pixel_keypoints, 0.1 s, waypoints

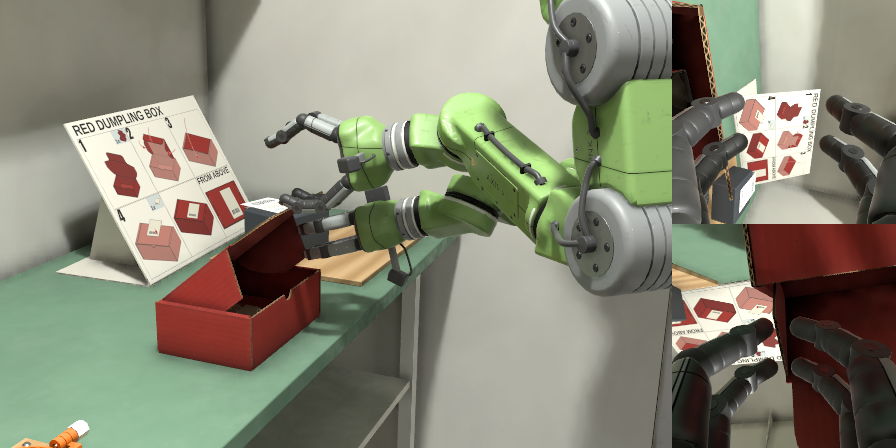R -34 23 1273, -86 19 47, -45 14 -88, 12, tips 18 -15 147, 18 13 146, -18 13 147, -18 -13 146. L -64 -74 1142, -89 14 43, -23 -96 -16, 61, tips 18 39 147, 18 -38 147, -18 -38 146, -18 39 147. Base. Camera 489, 1 -96 -27

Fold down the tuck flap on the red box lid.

R548432560495494555484499548t500494499i500508500m500507500r500493500 L533392500443369500459462501t500500500i500498500m500498500r500500500 B500500500
